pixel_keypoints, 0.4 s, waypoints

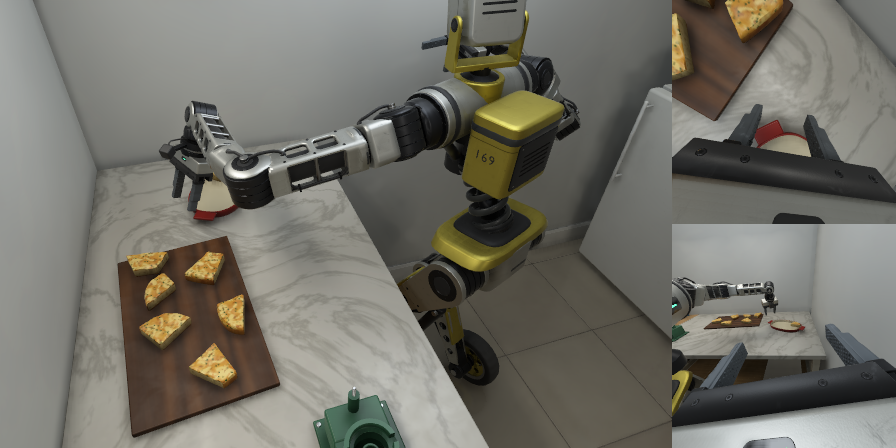R 276 -460 1301, -93 29 -24, -37 -71 59, 110. L -364 -59 1141, -31 87 39, -70 -49 52, 59. Base. Camera 760, 0 -77 -64

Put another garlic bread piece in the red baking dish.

L354455407327496420331534400
